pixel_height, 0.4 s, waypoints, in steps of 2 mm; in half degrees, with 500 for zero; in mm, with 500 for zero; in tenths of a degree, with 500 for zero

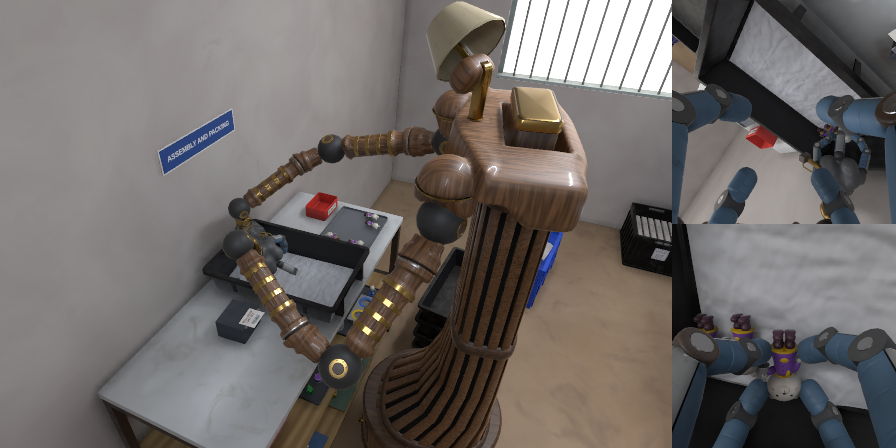R -338 1215 1493, 7 97 24, -89 17 -42, 39, tips 0 -28 178, 29 0 178, 1 31 179, -31 -2 179. L -190 972 1139, 25 76 60, -38 65 -66, 81, tips 0 51 179, 51 0 179, 0 -50 179, -51 0 179. Base. Camera 2067, 0 58 82, 100 0 0

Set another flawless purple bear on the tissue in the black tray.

R255256414500500502497m500500500r500500500 L276263548500500500501t500500500i500500500m500500500r499500500 B500500500
